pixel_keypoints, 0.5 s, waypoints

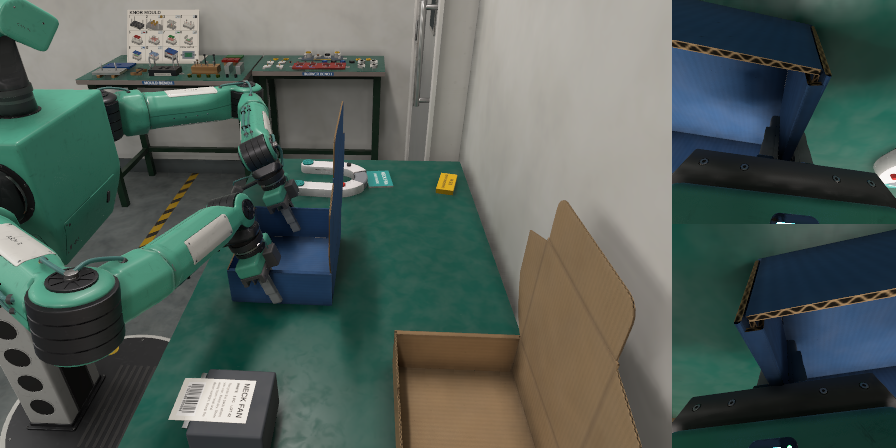R -125 148 1022, 36 80 47, 8 -53 84, 9. L -101 1 1228, 39 80 45, 8 -52 85, 12. Base. Camera 687, -1 -85 -53

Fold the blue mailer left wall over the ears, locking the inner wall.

R415542503440612505442602500 L438439499460494496459501504 B500500500
